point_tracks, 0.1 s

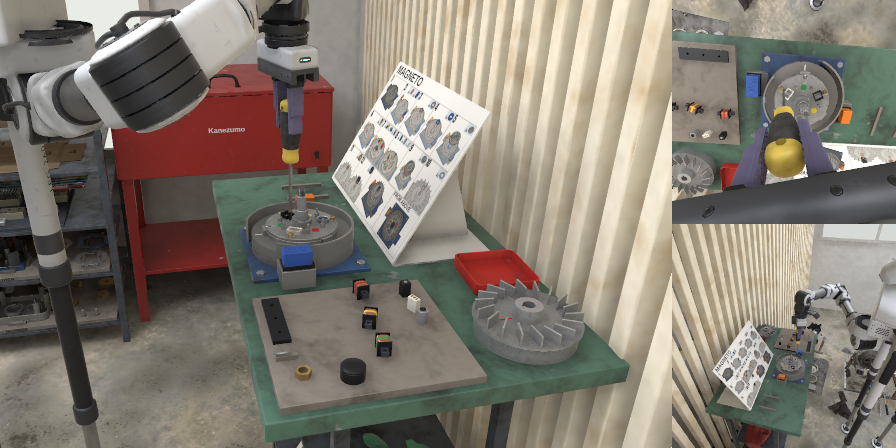R -73 -158 985, 0 90 44, -53 -37 76, 31. Base. Camera 519, 2 -90 -43
0: (285.4, 42.9, 0.933)
1: (295.9, 125.9, 0.966)
2: (280.6, 117.6, 1.005)
base: (0.000, 0.000, 0.000)

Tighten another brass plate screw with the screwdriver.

0: (286.4, 48.1, 0.931)
1: (298.5, 129.8, 0.970)
2: (278.6, 123.8, 0.997)
